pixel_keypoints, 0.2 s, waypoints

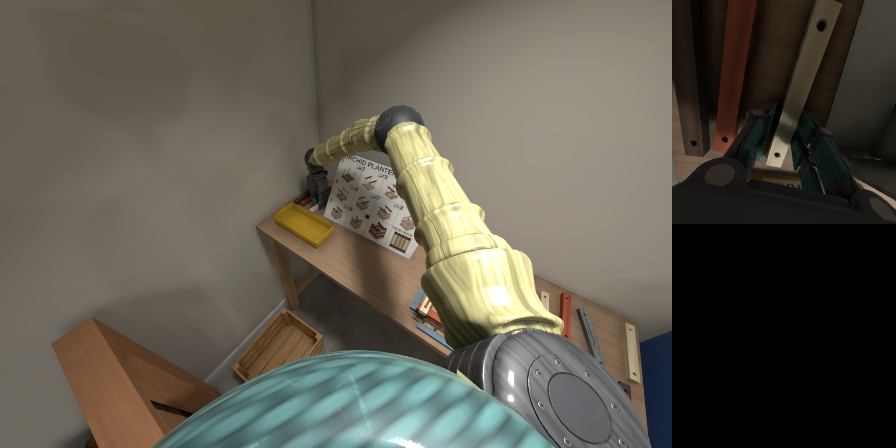R -77 -101 1153, 4 72 69, 72 46 -52, 31. Base. Head -27 46. Camera 783, 0 -69 -72

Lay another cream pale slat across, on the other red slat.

R481435500481465493485468507 B500500500
